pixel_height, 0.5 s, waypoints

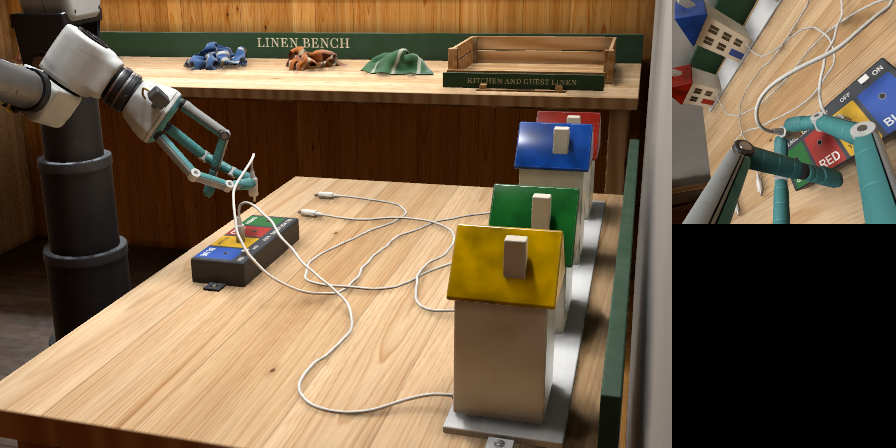R -131 329 1262, 78 62 1, -62 78 3, 36, tips 0 53 154, 10 1 195, -10 2 196. Base. Camera 446, -1 30 95, 100 3 0

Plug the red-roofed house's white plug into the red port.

R252204075500500499485t500500500i483497494m517497494
